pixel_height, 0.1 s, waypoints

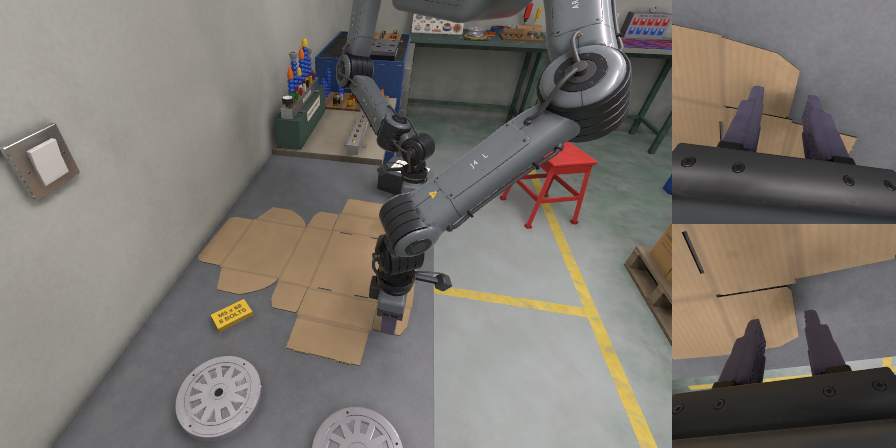R 207 631 831, -2 100 -9, 25 9 96, 40. L 115 630 476, 2 100 8, -26 9 -96, 40. Base. Camera 671, 0 62 78, 100 0 0

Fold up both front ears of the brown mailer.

R406220028499501501500 L389321028499499501500 B500500500
